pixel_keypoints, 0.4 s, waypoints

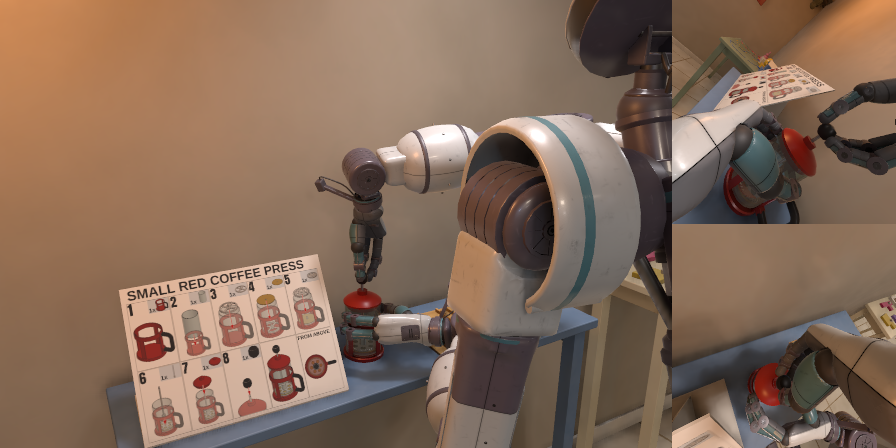R 59 113 1303, -13 99 -1, 43 7 90, 18, tips 13 38 152, 34 74 153, 9 78 154. L 69 211 1319, -55 -10 83, 83 -20 53, 82, tips 22 -8 153, 30 -108 155, 6 -112 155. Base. Camera 699, -3 -96 -29

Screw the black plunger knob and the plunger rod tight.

R531496500520572498528572503t501497500i500503500m500503500 L561652500546623502510642499t500503500i499497500m500496500 B500500500
